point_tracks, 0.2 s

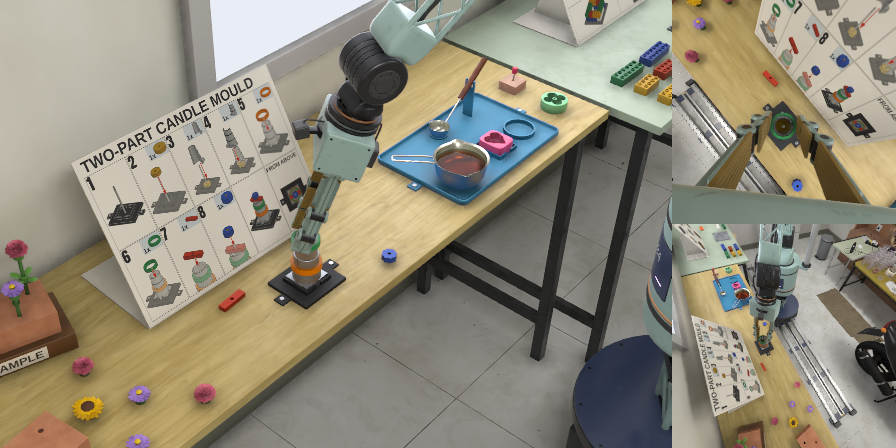R -55 9 1776, -33 73 59, -1 -63 77, 49. Camera 1253, 0 -78 -63
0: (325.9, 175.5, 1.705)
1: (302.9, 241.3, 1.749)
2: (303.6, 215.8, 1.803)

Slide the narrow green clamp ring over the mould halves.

0: (325.6, 174.3, 1.713)
1: (305.9, 240.6, 1.755)
2: (300.7, 219.0, 1.801)
